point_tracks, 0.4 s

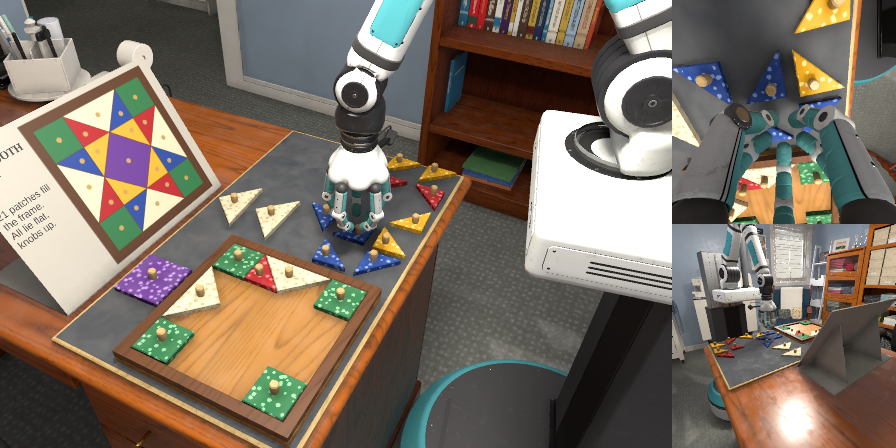R 36 -11 986, 0 78 62, -1 62 -78, 28, tips 0 -22 147, 20 -7 147, 13 18 146, -13 17 147, -21 -7 147. Base. Camera 704, 1 -78 -63
0: (357.5, 158.6, 0.911)
1: (355.3, 208.4, 1.005)
2: (355.8, 225.2, 0.968)
3: (0.000, -0.022, 0.147)
4: (0.020, -0.007, 0.147)
5: (0.013, 0.018, 0.146)
6: (-0.013, 0.017, 0.147)
7: (-0.021, -0.007, 0.147)
base: (0.000, 0.000, 0.000)

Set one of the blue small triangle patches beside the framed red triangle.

0: (361.1, 151.5, 0.945)
1: (359.2, 199.8, 1.040)
2: (358.7, 215.9, 1.003)
4: (0.020, -0.006, 0.147)
base: (0.000, 0.000, -0.001)
